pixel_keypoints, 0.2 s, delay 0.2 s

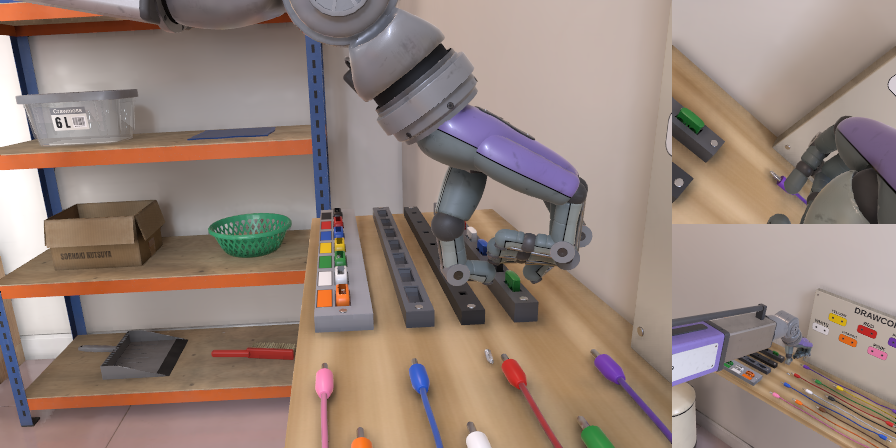R 123 46 372, 4 97 23, 100 -4 0, 5, tips 18 31 104, 18 66 105, 6 36 87, -9 31 78, -18 32 70. Base. Camera 212, -5 -96 -28

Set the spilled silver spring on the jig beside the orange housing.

R692342459667605478696603478t500500499i500500500m500500500r500500500l500500500 B500500500
